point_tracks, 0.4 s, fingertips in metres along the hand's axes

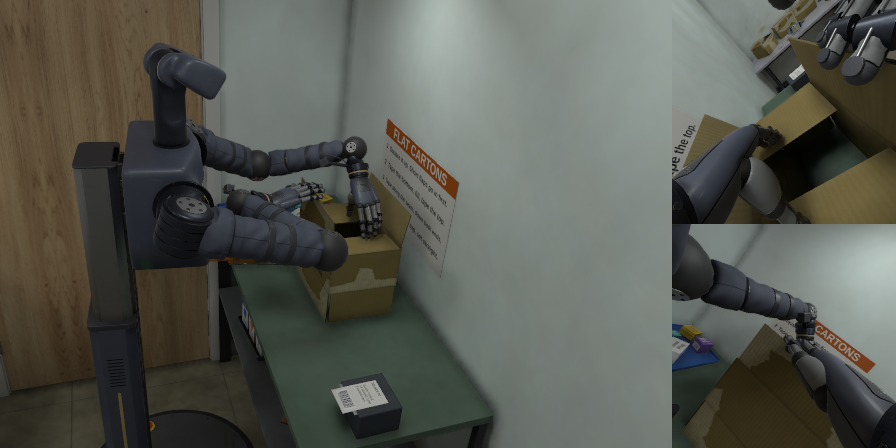R -116 -26 1786, 35 55 75, 66 -72 22, 29, tips 55 104 74, 27 143 97, 4 153 102, -18 145 97, -40 123 85. L 62 1 1853, -8 87 49, -35 -49 80, 96, tips 15 17 120, 21 -111 121, 5 -111 123, -12 -113 118, -28 -110 98. Base. Camera 1153, 8 -86 -50
0: (276.3, 188.8, 1.695)
1: (288.3, 220.2, 1.780)
2: (300.1, 207.7, 1.791)
3 thumb: (0.055, 0.104, 0.074)
4 index: (0.027, 0.143, 0.097)
5 middle: (0.004, 0.153, 0.102)
6 ring: (-0.018, 0.145, 0.097)
7 little: (-0.040, 0.123, 0.085)
10: (360.1, 186.9, 1.794)
11: (348.8, 214.0, 1.900)
12: (363.6, 233.3, 1.807)
13 thumb: (0.015, 0.017, 0.120)
14 index: (0.021, -0.111, 0.121)
15 middle: (0.005, -0.111, 0.123)
16 ring: (-0.012, -0.113, 0.118)
17 little: (-0.028, -0.110, 0.098)
base: (0.000, 0.000, 0.000)

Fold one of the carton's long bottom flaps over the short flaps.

0: (275.9, 196.4, 1.706)
1: (287.7, 227.3, 1.791)
2: (299.5, 214.9, 1.802)
5 middle: (0.004, 0.154, 0.101)
7 little: (-0.039, 0.122, 0.086)
10: (360.2, 187.6, 1.797)
11: (348.8, 214.6, 1.902)
12: (363.6, 233.9, 1.810)
13 thumb: (0.015, 0.018, 0.120)
14 index: (0.021, -0.110, 0.121)
15 middle: (0.004, -0.112, 0.123)
